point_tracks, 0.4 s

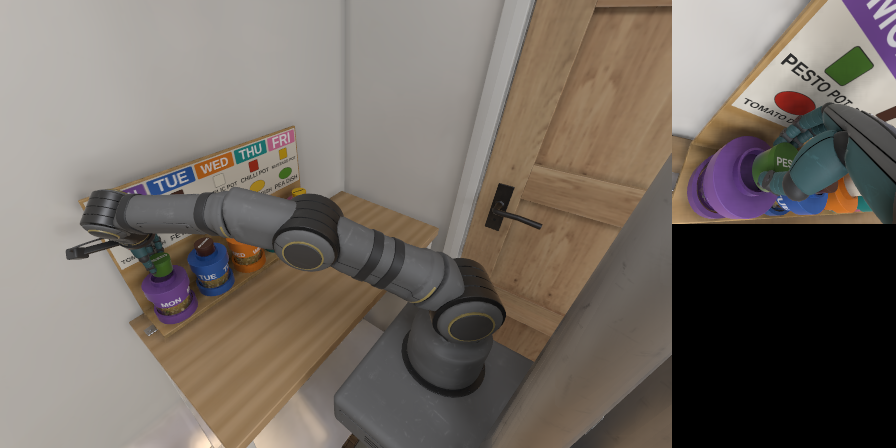R -391 83 654, 1 81 58, -35 -54 76, 31, tips 13 17 104, 18 58 105, 3 64 105. Base. Camera 1486, -2 -82 -58
0: (130.4, 215.3, 0.584)
1: (151.8, 269.1, 0.635)
2: (154.4, 254.0, 0.674)
3: (0.013, 0.017, 0.104)
4: (0.018, 0.058, 0.105)
5: (0.003, 0.064, 0.105)
base: (0.000, 0.000, 0.000)

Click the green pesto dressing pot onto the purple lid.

0: (123.3, 226.8, 0.583)
1: (151.2, 274.0, 0.648)
2: (152.6, 262.4, 0.674)
3: (0.015, 0.043, 0.096)
4: (0.017, 0.043, 0.100)
5: (0.004, 0.053, 0.102)
